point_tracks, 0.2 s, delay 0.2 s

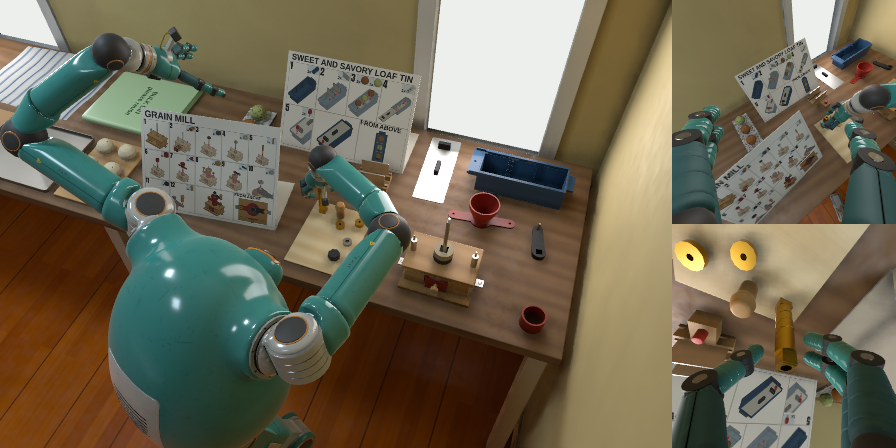R -39 -96 1677, -3 26 96, -99 14 -7, 42, tips 0 -30 145, 12 28 146, -12 29 146. L -305 -352 1371, 62 -3 78, 54 74 -40, 126, tips 0 75 145, 12 -74 147, -12 -74 147. Base. Camera 1338, -4 -63 -77
0: (321.5, 174.6, 1.561)
1: (332.0, 187.6, 1.679)
2: (310.4, 190.5, 1.675)
3: (0.000, -0.030, 0.145)
4: (0.012, 0.028, 0.146)
5: (-0.012, 0.029, 0.146)
10: (158.7, 61.1, 1.277)
11: (217.7, 91.2, 1.342)
12: (189.0, 50.8, 1.401)
13: (0.000, 0.075, 0.145)
14: (0.012, -0.074, 0.147)
15: (-0.012, -0.074, 0.147)
base: (0.000, 0.000, 0.000)

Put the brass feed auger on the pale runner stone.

0: (321.7, 179.4, 1.575)
1: (330.4, 192.1, 1.693)
2: (312.3, 194.6, 1.689)
3: (0.000, -0.026, 0.145)
4: (0.012, 0.024, 0.146)
5: (-0.012, 0.024, 0.146)
10: (158.6, 61.1, 1.277)
11: (217.7, 91.1, 1.342)
12: (188.9, 50.9, 1.400)
